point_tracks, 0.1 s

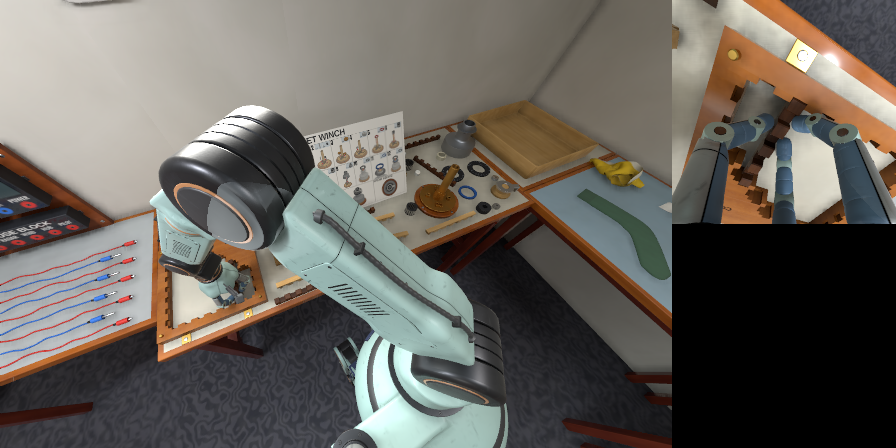R -305 200 667, 0 56 83, -92 32 -22, 23, tips 0 -21 147, 15 9 146, -16 10 147. Base. Camera 693, 0 -55 -83
0: (215.0, 275.7, 0.568)
1: (240.0, 287.5, 0.672)
2: (225.4, 293.1, 0.662)
3: (0.000, -0.021, 0.147)
4: (0.015, 0.009, 0.146)
5: (-0.016, 0.010, 0.147)
base: (0.000, 0.000, 0.000)

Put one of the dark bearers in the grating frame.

0: (214.4, 275.2, 0.565)
1: (240.1, 286.9, 0.669)
2: (224.3, 292.9, 0.659)
4: (0.018, 0.010, 0.146)
5: (-0.018, 0.011, 0.147)
